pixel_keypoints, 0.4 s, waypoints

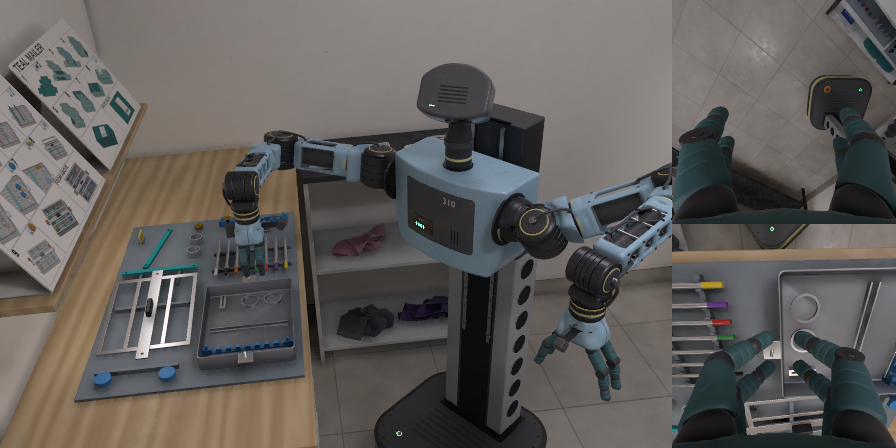R -197 104 1581, 7 86 50, 7 49 -87, 20, tips 19 -18 131, 19 18 131, -19 18 131, -19 -18 131. L 439 266 1192, 6 85 52, -67 -35 65, 112, tips 19 66 131, 19 -66 131, -19 -66 131, -19 66 131. Base. Camera 980, -6 -86 -51

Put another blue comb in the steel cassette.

R414456591421510586420519591i500500500m500500500r500500500 L746639500 B500500500
